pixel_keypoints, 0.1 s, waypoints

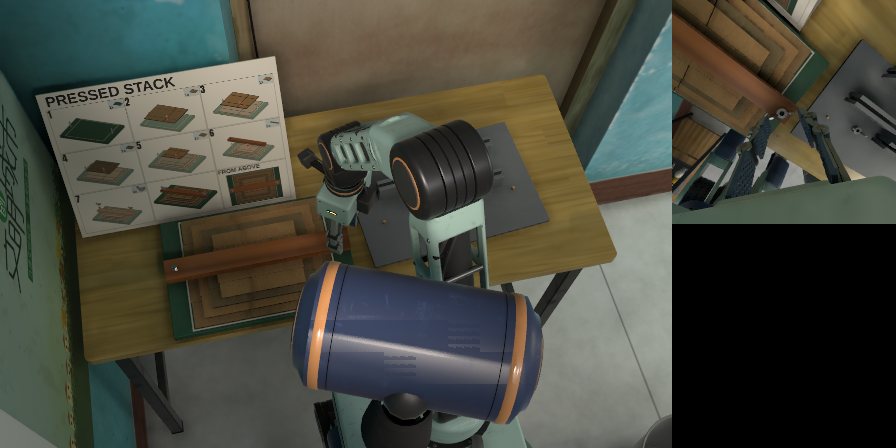R 13 13 1471, 0 46 89, 43 -80 42, 50. Camera 2163, 0 -45 -89

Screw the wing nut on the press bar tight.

R517468498507539498523492498
